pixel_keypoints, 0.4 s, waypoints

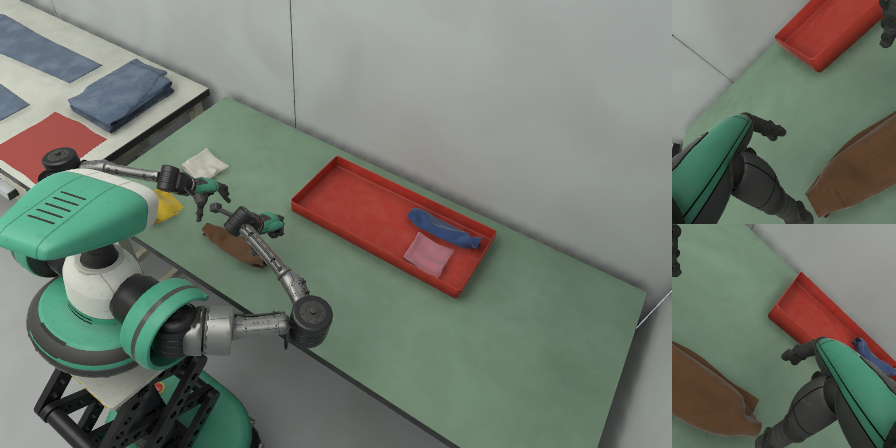R -207 44 1513, -1 64 77, 53 -65 55, 96, tips 15 -10 123, 24 101 126, 6 104 125, -10 40 66, -21 39 59. L -384 -50 1592, -1 65 76, -65 57 -50, 96, tips 15 11 124, 24 -102 126, 6 -104 125, -10 -40 66, -21 -39 60. Base. Camera 1274, 3 -65 -76

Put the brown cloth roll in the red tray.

R421491494412550493436512494t500500500i500503499m500500500r500500500l500500500 L365442494357499493386468494t500500500i500499499m500500500r500500500l500500500 B500500500
